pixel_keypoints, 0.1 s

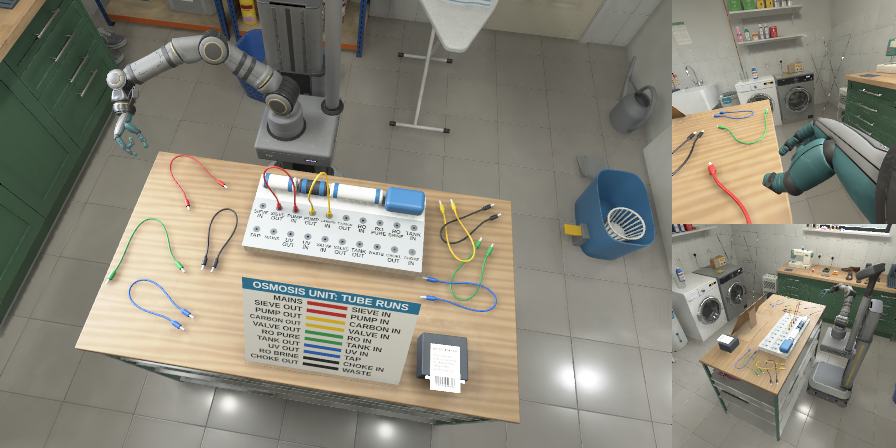R -626 -239 1321, 60 73 32, -64 68 -36, 18, tips 13 18 105, 13 61 105, 5 36 62. Base. Camera 1191, 2 -45 -89

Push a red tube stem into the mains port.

R275341498310380500298394497t501501500i500500500m500500500 B500531500
